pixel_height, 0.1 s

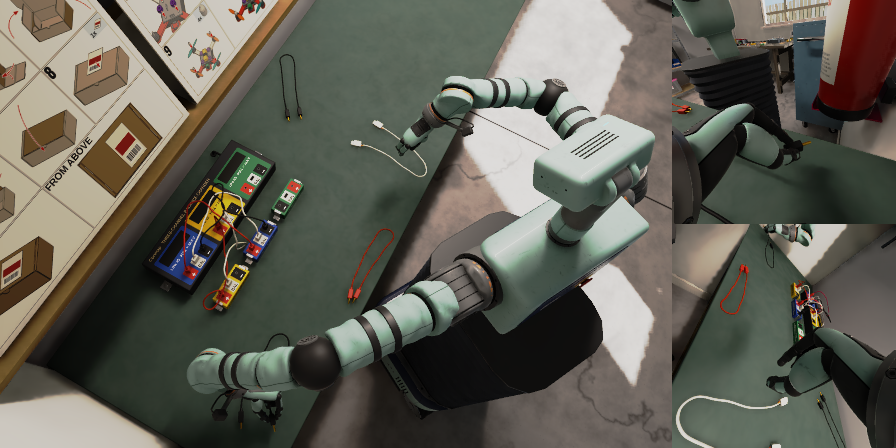R 278 1190 687, -5 100 7, -85 0 -53, 10, tips 12 23 105, 13 56 106, 6 36 62. L -43 1281 43, 19 78 -60, -95 0 -31, 2, tips 13 -28 105, 14 -48 106, 6 -37 54. Base. Camera 1333, 7 93 37, 100 -8 0

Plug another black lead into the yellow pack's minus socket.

R407149143500500500501t499500501i500500500m500500500 L271408080514492505498t501489496i501511496m500500500 B500500500
